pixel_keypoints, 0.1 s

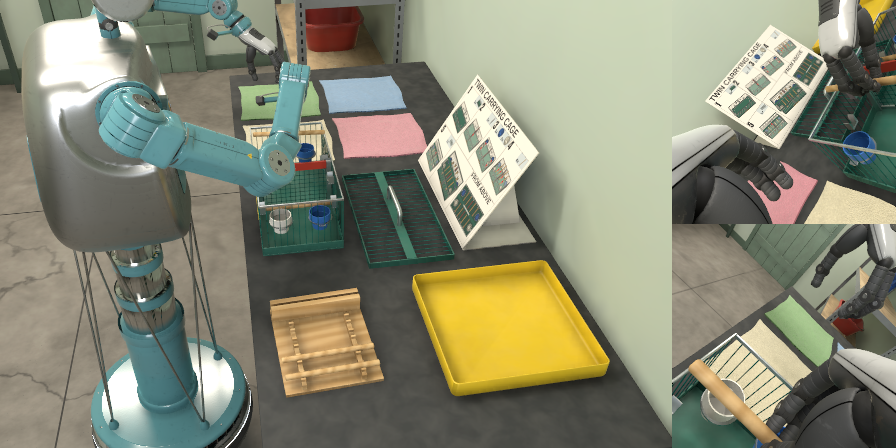R -128 -244 1770, 0 80 60, -16 -59 79, 6, tips 15 36 125, 21 58 125, 4 57 126. L -195 -414 1899, 9 81 58, -94 -12 31, 56, tips 15 -12 125, 21 -82 126, 4 -82 126. Base. Camera 1855, -1 -80 -60

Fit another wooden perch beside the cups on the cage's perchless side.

R449303506451368508450362504t501518494i499489496m500492497 L424218500419279499441281500t500500500i500500500m500500500 B500500500
